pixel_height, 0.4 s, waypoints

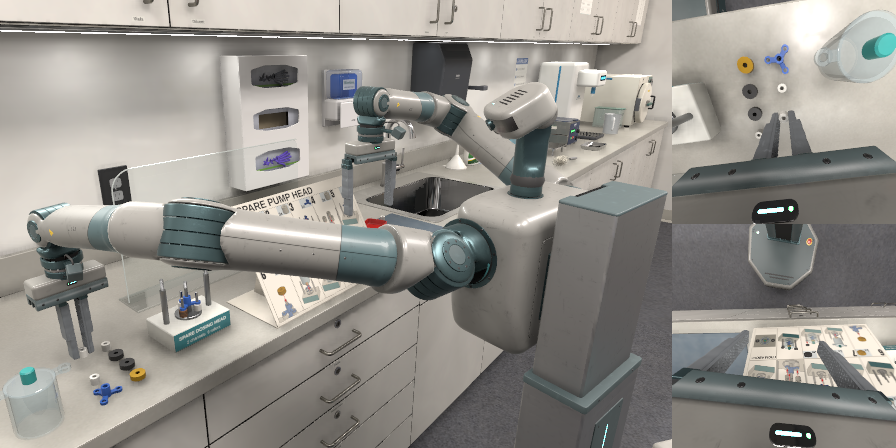R 86 380 1208, 0 100 0, -78 0 -62, 128. L -501 560 835, 1 100 0, -65 0 -76, 17. Base. Camera 615, 0 34 94, 100 0 0

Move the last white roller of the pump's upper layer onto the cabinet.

R368204235500500500500 L083364015500500501490
